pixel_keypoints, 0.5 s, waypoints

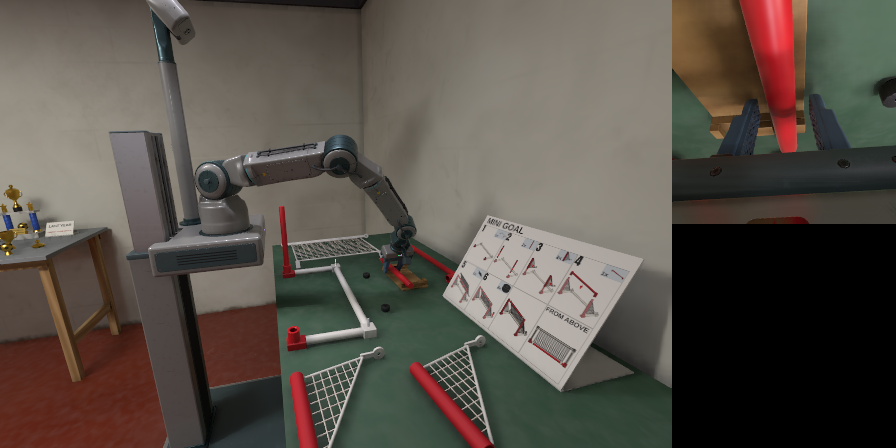R 221 176 1178, -7 74 66, -97 10 -21, 44. Base. Camera 492, -4 -97 -24

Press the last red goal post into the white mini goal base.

R561534501557565497552566504 B500500500
